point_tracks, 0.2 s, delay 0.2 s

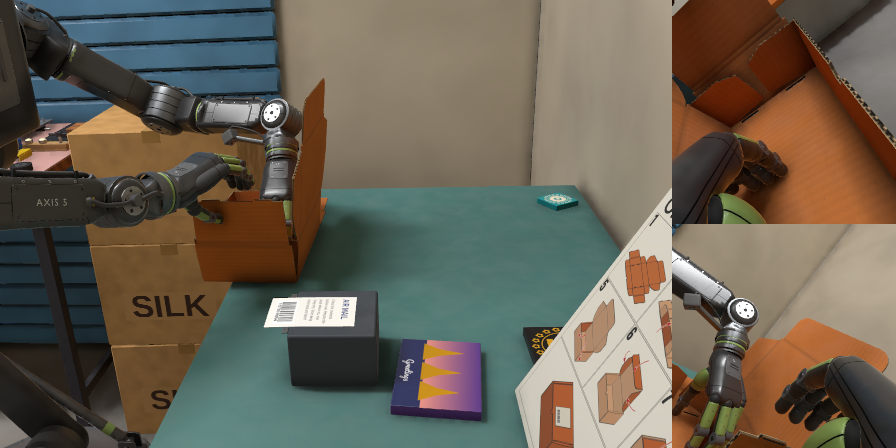R -175 -38 1084, 43 44 79, 37 -88 29, 47, tips 15 16 124, 21 78 126, 4 78 125, -13 79 122, -27 81 109. L -113 18 1300, 5 93 36, 4 -37 93, 84, tips 16 4 124, 21 -94 126, 4 -95 125, -12 -96 122, -27 -96 107. Base. Camera 1297, -5 -93 -38
0: (177.7, 160.2, 0.989)
1: (215.0, 217.7, 1.074)
2: (232.7, 180.7, 1.093)
3: (0.015, 0.016, 0.124)
4: (0.021, 0.078, 0.126)
5: (0.004, 0.078, 0.125)
6: (-0.013, 0.079, 0.122)
7: (-0.027, 0.081, 0.109)
10: (269.8, 171.8, 1.256)
11: (278.6, 222.6, 1.348)
12: (271.9, 243.4, 1.251)
13: (0.016, 0.004, 0.124)
14: (0.021, -0.094, 0.126)
15: (0.004, -0.095, 0.125)
16: (-0.012, -0.096, 0.122)
17: (-0.027, -0.096, 0.107)
base: (0.000, 0.000, 0.000)

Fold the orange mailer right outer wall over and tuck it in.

0: (146.5, 215.0, 0.910)
1: (204.1, 255.7, 1.003)
2: (218.0, 211.7, 1.007)
3: (0.015, 0.015, 0.124)
6: (-0.012, 0.079, 0.122)
7: (-0.028, 0.081, 0.109)
10: (269.5, 177.0, 1.262)
11: (277.5, 229.0, 1.346)
12: (271.6, 246.7, 1.263)
13: (0.015, -0.002, 0.125)
